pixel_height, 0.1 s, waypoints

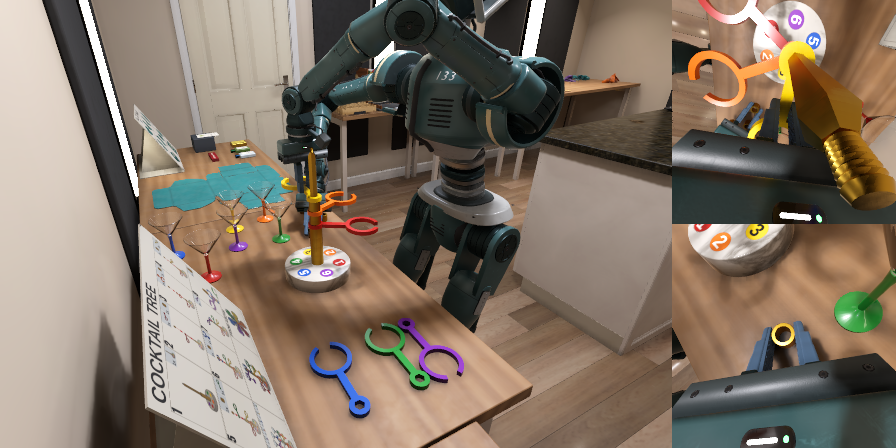R -86 549 1024, -5 70 -71, -100 0 6, 27. L -85 341 873, 0 100 0, -90 0 -44, 13. Base. Camera 566, -1 46 89, 100 2 0

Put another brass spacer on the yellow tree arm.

R312231018500499500473 L304187223501499501487 B500500500
